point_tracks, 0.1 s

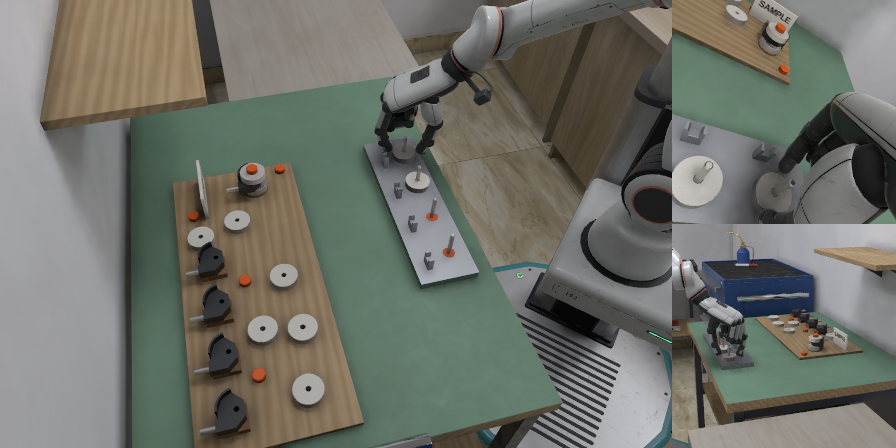R 145 -166 1156, 1 64 77, -99 -9 8, 29, tips 21 32 176, 21 101 178, 9 64 89, -14 60 80, -31 59 73. Base. Camera 827, -1 -64 -77
0: (409.0, 98.0, 1.064)
1: (415.0, 145.1, 1.154)
2: (391.9, 143.4, 1.158)
3: (0.021, 0.032, 0.176)
4: (0.021, 0.101, 0.178)
5: (0.009, 0.064, 0.089)
6: (-0.014, 0.060, 0.080)
7: (-0.031, 0.059, 0.073)
base: (0.000, 0.000, 0.000)

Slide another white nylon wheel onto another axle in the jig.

0: (409.4, 85.9, 1.036)
1: (417.2, 135.3, 1.126)
2: (390.3, 133.4, 1.131)
3: (0.021, 0.028, 0.176)
4: (0.021, 0.106, 0.178)
5: (0.009, 0.063, 0.097)
6: (-0.014, 0.059, 0.086)
7: (-0.031, 0.059, 0.077)
